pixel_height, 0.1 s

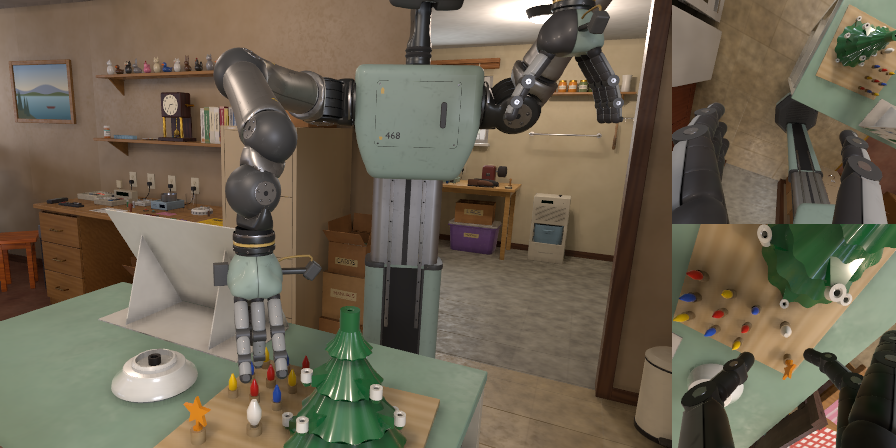R -111 324 649, 1 100 -3, 26 -3 -96, 57, tips 0 -44 145, 23 102 129, 0 30 147, -23 102 129. L 353 -31 763, 0 100 0, -100 0 9, 126, tips 0 76 145, 23 -74 147, 0 -74 147, -23 -74 147. Base. Camera 471, 0 20 98, 100 -2 0

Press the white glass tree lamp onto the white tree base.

R254365118499505501488t500510500i500500500m500496500r500500500 L560111501 B500500500
